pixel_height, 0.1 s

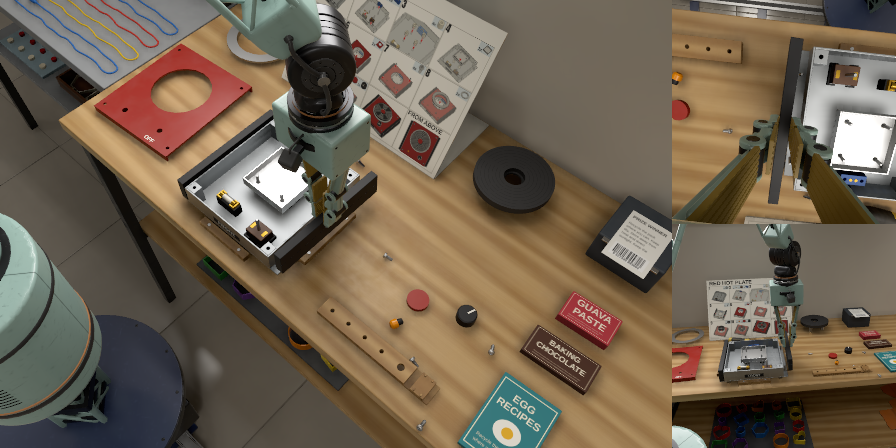R -18 844 581, 1 100 0, -72 1 69, 15. Base. Camera 947, 0 84 55, 100 0 0

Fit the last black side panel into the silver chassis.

R317201105500497502493 B500500500
